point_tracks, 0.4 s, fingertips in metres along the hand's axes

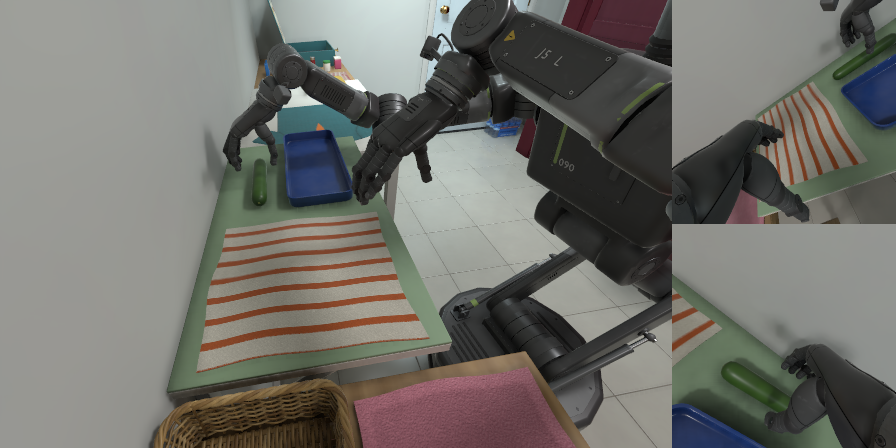R -191 -146 713, 5 77 63, -98 15 -12, 68, tips 15 7 124, 21 89 126, 4 90 125, -12 88 122, -28 89 109. L 92 -66 481, 5 77 64, 96 -21 19, 96, tips 15 12 123, 21 -106 124, 4 -106 125, -13 -107 122, -28 -104 102. Base. Camera 1264, -5 -77 -64
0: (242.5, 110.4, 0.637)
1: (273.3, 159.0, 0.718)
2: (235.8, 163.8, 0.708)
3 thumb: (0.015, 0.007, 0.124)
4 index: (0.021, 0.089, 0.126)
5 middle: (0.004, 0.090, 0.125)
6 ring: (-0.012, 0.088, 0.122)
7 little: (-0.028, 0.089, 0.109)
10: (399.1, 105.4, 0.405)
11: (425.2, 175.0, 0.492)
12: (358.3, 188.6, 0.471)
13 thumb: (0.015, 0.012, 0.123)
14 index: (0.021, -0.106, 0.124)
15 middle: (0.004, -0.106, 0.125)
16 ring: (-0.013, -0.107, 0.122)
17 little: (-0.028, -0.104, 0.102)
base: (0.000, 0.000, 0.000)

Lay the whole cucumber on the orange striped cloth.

0: (245.5, 121.2, 0.652)
1: (274.1, 167.8, 0.733)
2: (240.0, 172.2, 0.723)
3 thumb: (0.015, 0.009, 0.124)
4 index: (0.021, 0.085, 0.126)
5 middle: (0.004, 0.086, 0.125)
6 ring: (-0.012, 0.086, 0.122)
7 little: (-0.027, 0.088, 0.109)
10: (399.2, 105.4, 0.405)
11: (425.2, 175.1, 0.492)
12: (358.4, 188.6, 0.470)
